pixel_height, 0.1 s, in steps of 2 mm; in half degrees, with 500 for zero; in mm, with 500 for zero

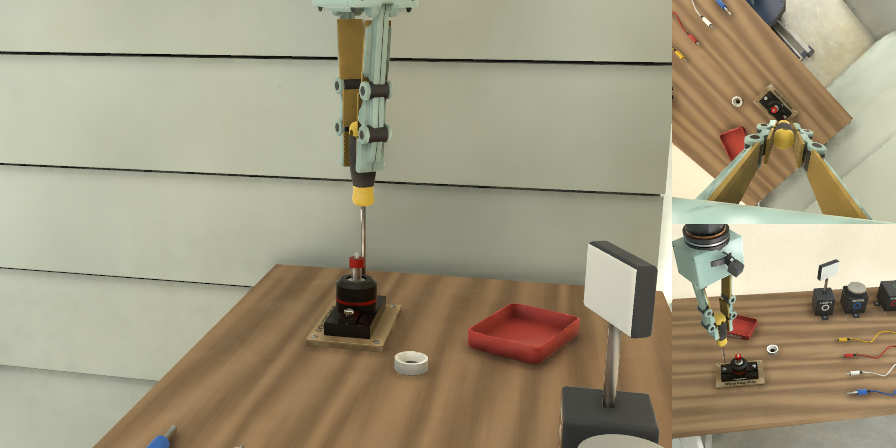R 31 172 1027, 0 100 0, -42 0 91, 30. Camera 1234, 0 25 97, 100 0 0

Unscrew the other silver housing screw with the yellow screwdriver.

R361147531500540500491
